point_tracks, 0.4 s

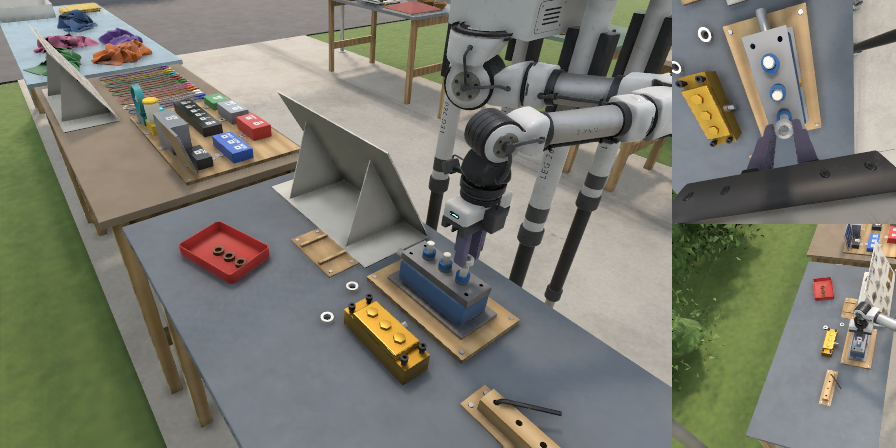R 228 54 775, 0 81 58, 82 -34 47, 24. Base. Camera 639, 0 -82 -58
0: (479.2, 195.4, 0.706)
1: (457.6, 258.7, 0.765)
2: (474.7, 249.4, 0.786)
base: (0.000, 0.000, 0.000)

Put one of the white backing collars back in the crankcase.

0: (477.3, 206.6, 0.718)
1: (457.5, 267.3, 0.779)
2: (471.7, 259.4, 0.797)
